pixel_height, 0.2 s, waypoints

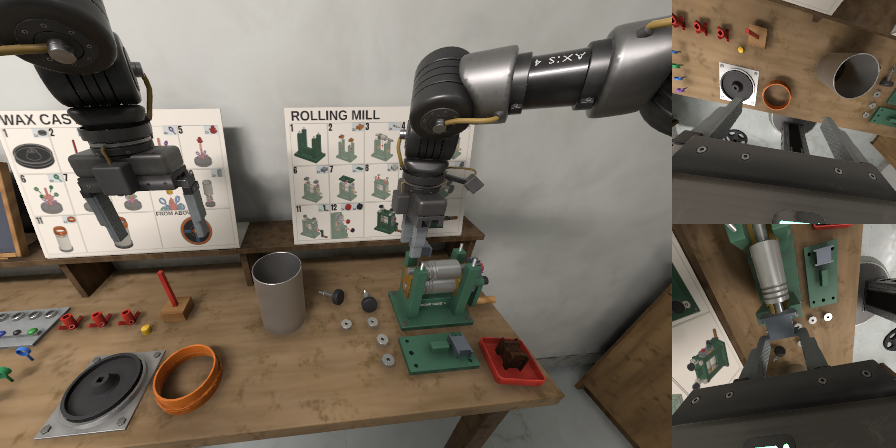R 149 294 407, 0 100 0, 10 0 -99, 41. L -268 206 322, 0 100 0, 100 0 10, 110. Base. Camera 498, 0 52 85, 100 0 0

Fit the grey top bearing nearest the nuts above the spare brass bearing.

R408249186501500500490 L159229293
